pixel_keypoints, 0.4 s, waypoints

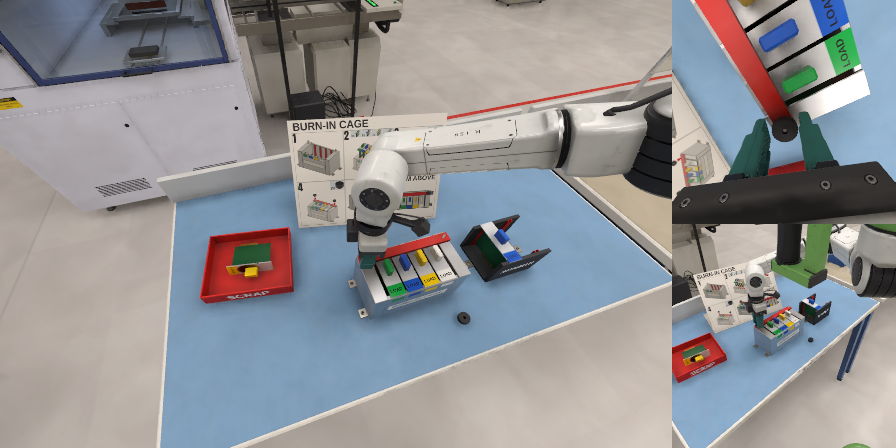R 66 69 582, 0 59 81, 0 81 -59, 35. Base. Camera 649, 0 -59 -81

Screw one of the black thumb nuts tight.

R535498500519535489540555511 B500500500
